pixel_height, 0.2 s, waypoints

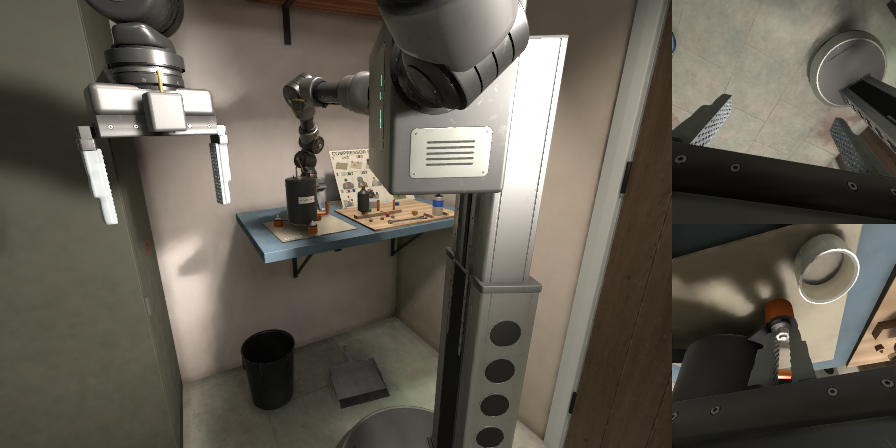R -86 299 1250, 22 89 -40, 88 -1 47, 13. L -191 73 352, 0 100 0, 74 0 68, 110. Base. Camera 356, -1 28 96, 100 3 0

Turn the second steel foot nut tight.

R316207057500506500487 L171201283 B500500500
